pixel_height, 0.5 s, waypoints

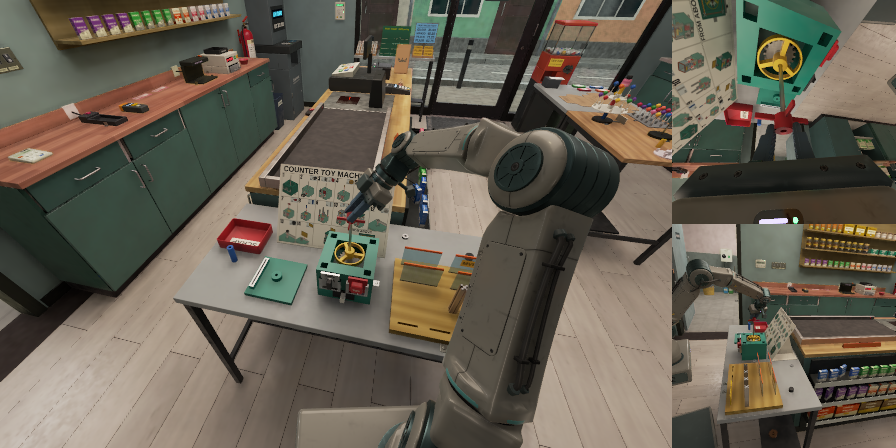R 41 470 572, -60 79 -10, 17 0 -99, 23. Base. Head -1 41. Camera 734, 0 66 75, 100 0 0

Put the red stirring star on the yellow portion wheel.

R350218249500500500490 B500500500 E499500
